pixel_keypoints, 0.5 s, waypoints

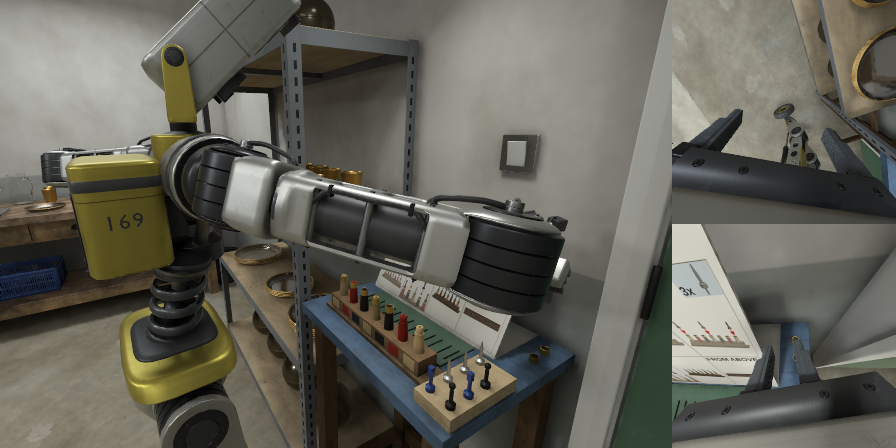R 405 139 678, 49 61 62, 67 20 -72, 28. L -449 50 1076, 1 96 28, 100 1 -8, 110. Base. Camera 482, -2 -96 -28

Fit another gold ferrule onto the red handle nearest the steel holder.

R690639544685666540710681543 L355467500 B500500500
